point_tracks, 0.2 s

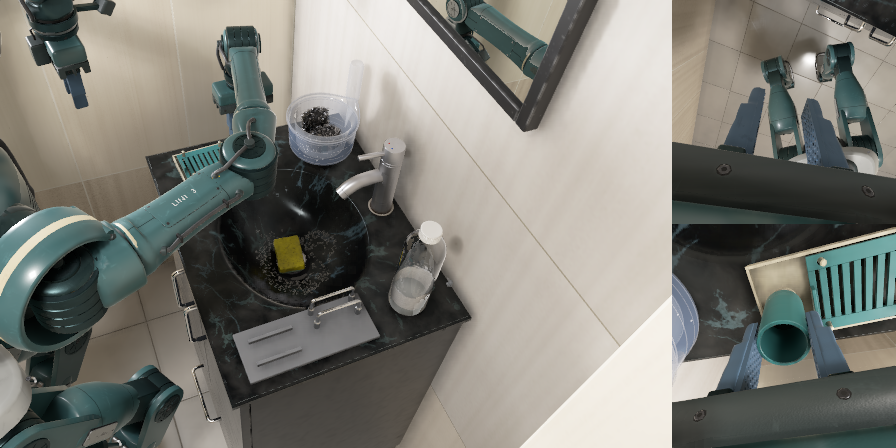R -192 -198 1248, -9 63 77, -89 30 -35, 38. L -435 -219 997, -10 62 78, 54 69 -48, 34. Base. Camera 1758, 9 -62 -78
0: (241.5, 81.9, 1.155)
1: (256.2, 125.0, 1.258)
2: (230.1, 131.9, 1.238)
10: (56.0, 29.3, 0.904)
11: (80.4, 101.5, 0.984)
12: (69.8, 82.8, 1.010)
base: (0.000, 0.000, 0.000)

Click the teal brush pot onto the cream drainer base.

0: (241.7, 81.8, 1.155)
1: (254.1, 125.5, 1.256)
2: (232.5, 131.2, 1.239)
